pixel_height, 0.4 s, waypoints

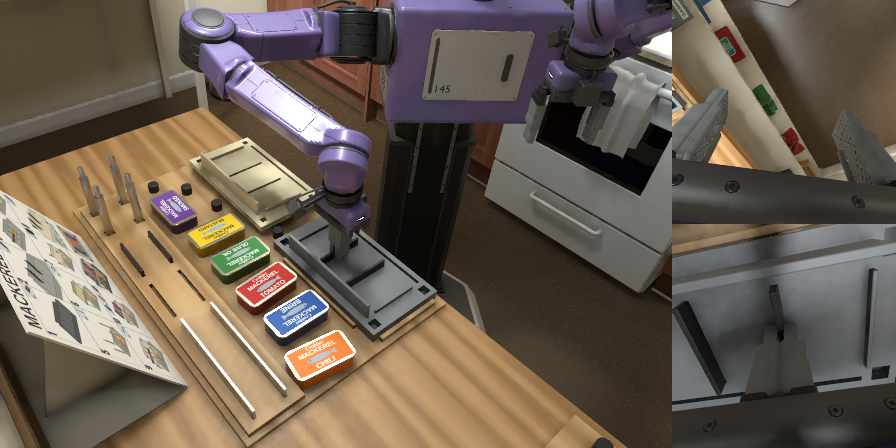R 35 713 728, 1 100 1, -65 0 76, 4. L 403 499 805, 0 100 0, 100 0 4, 94. Base. Camera 757, 3 67 74, 100 -4 0

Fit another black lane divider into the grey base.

R338248043500500500514 L559133258 B500500500
